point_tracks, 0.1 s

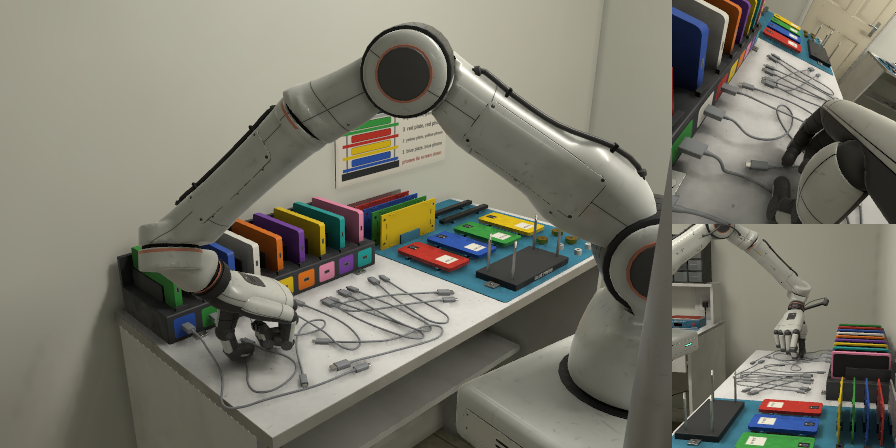R -130 221 1086, -1 88 47, 87 -23 45, 5, tips 24 47 154, 25 86 156, 9 61 101, -14 58 88, -30 56 81. Base. Camera 572, -2 -94 -34
0: (255.8, 293.7, 1.029)
1: (252.3, 354.1, 1.080)
2: (265.9, 349.4, 1.091)
3: (0.024, 0.047, 0.154)
4: (0.025, 0.086, 0.156)
5: (0.009, 0.061, 0.101)
6: (-0.014, 0.058, 0.088)
7: (-0.030, 0.056, 0.081)
base: (0.000, 0.000, 0.000)

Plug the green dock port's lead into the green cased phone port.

0: (255.1, 294.0, 1.031)
1: (249.9, 354.9, 1.080)
2: (267.0, 348.9, 1.094)
3: (0.025, 0.043, 0.155)
4: (0.025, 0.090, 0.157)
5: (0.009, 0.061, 0.104)
6: (-0.014, 0.058, 0.091)
7: (-0.030, 0.056, 0.084)
